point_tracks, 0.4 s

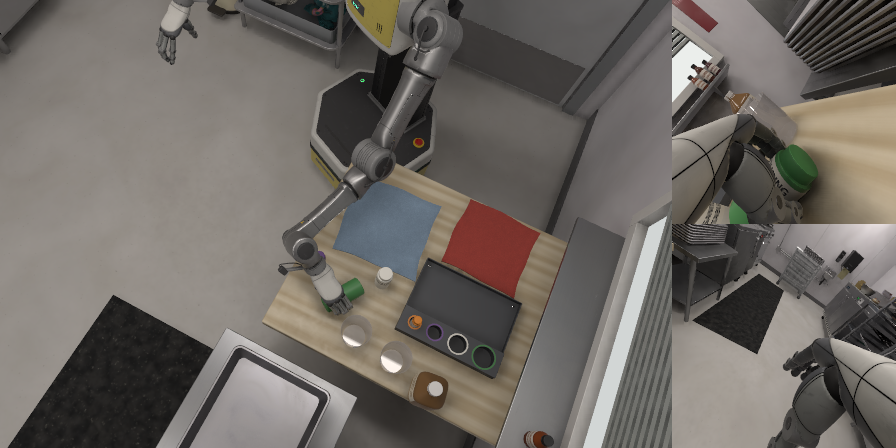R -493 -570 1671, -4 37 93, -61 73 -32, 104, tips 9 -10 133, 25 112 135, 6 113 135, -11 113 131. L -2 231 1575, 26 38 89, -50 -74 46, 55, tips 13 -14 134, 25 -85 136, 7 -85 136, -11 -89 132. Base. Camera 1578, 4 -36 -93
0: (173.1, 19.3, 1.560)
1: (195.5, 34.8, 1.691)
2: (168.7, 58.6, 1.652)
3: (0.009, -0.010, 0.133)
4: (0.025, 0.112, 0.135)
5: (0.006, 0.113, 0.135)
6: (-0.011, 0.113, 0.131)
10: (323.2, 288.4, 1.468)
11: (328.2, 289.2, 1.592)
12: (340.4, 308.9, 1.558)
13: (0.013, -0.014, 0.134)
14: (0.025, -0.085, 0.136)
15: (0.007, -0.085, 0.136)
16: (-0.011, -0.089, 0.132)
base: (0.000, 0.000, 0.000)

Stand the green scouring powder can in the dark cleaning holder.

0: (173.1, 19.4, 1.560)
1: (195.6, 34.8, 1.691)
2: (168.7, 58.6, 1.652)
5: (0.007, 0.113, 0.135)
10: (323.2, 288.4, 1.468)
11: (329.7, 291.6, 1.588)
12: (338.8, 306.3, 1.562)
13: (0.015, -0.045, 0.128)
14: (0.024, -0.068, 0.133)
15: (0.007, -0.076, 0.134)
16: (-0.011, -0.078, 0.131)
